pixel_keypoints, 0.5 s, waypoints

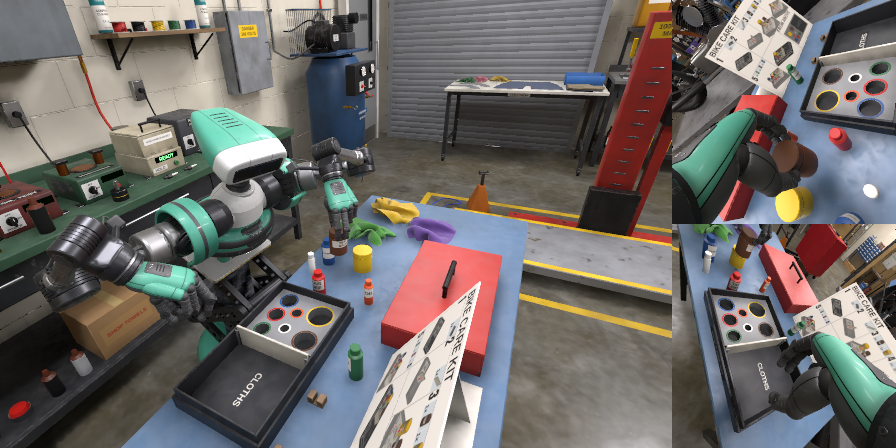R -278 169 660, 6 87 49, 96 -18 21, 36, tips 15 22 124, 23 72 125, 6 72 125, -10 40 66, -22 39 59. L 4 19 959, 5 87 50, -33 -45 83, 41, tips 15 -18 124, 23 -74 125, 6 -74 125, -10 -43 56, -22 -42 51. Base. Camera 663, -5 -87 -49

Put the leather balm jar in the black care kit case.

R333556500334639499368627501i500500500m500500500r500500499l501500499 L467505304470565315473583318t501483497i499508498m500508498r500500500l500500500 B500500500
